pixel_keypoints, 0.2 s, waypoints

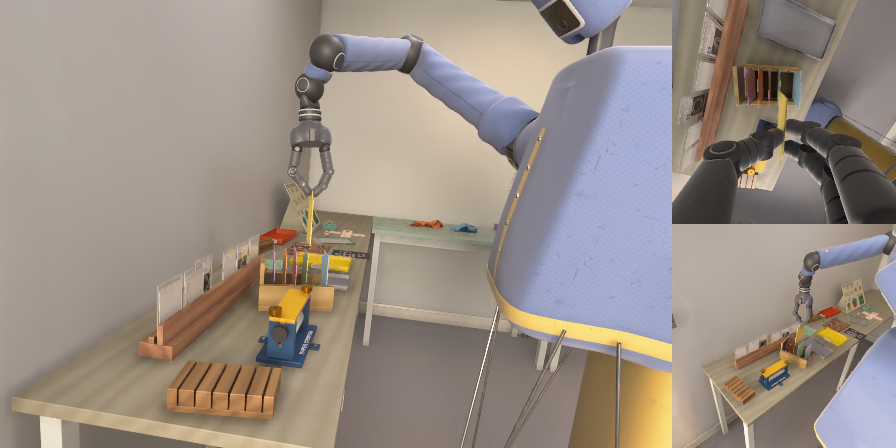R -65 -94 1031, 2 99 11, 98 -3 17, 0, tips 0 -11 176, 15 9 178, -15 9 178. Camera 428, 9 -98 -17

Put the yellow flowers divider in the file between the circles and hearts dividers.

R480388542477452542485452542t500510496i500492497m500492497
